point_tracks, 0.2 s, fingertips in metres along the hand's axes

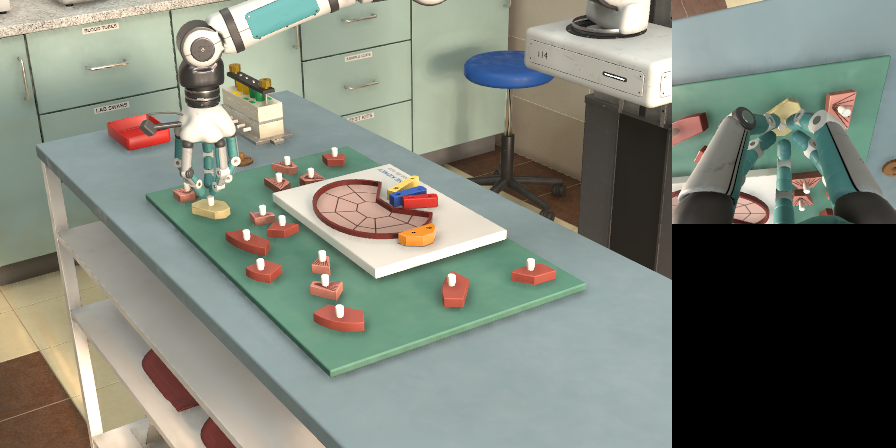R -226 -70 1799, 1 91 40, 53 -35 77, 22, tips 0 -21 146, 18 -6 146, 11 15 147, -11 15 146, -17 -6 146. Base. Camera 1586, -4 -91 -42
0: (203.0, 118.5, 1.751)
1: (199.4, 187.3, 1.783)
2: (214.6, 179.7, 1.816)
3 thumb: (0.000, -0.021, 0.146)
4 index: (0.018, -0.006, 0.146)
5 middle: (0.011, 0.015, 0.147)
6 ring: (-0.011, 0.015, 0.146)
7 little: (-0.017, -0.006, 0.146)
base: (0.000, 0.000, 0.000)

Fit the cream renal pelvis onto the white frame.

0: (203.0, 118.5, 1.750)
1: (200.2, 186.9, 1.784)
2: (213.5, 180.2, 1.813)
3 thumb: (0.000, -0.017, 0.145)
4 index: (0.013, -0.004, 0.144)
5 middle: (0.008, 0.011, 0.144)
6 ring: (-0.008, 0.011, 0.144)
7 little: (-0.013, -0.004, 0.144)
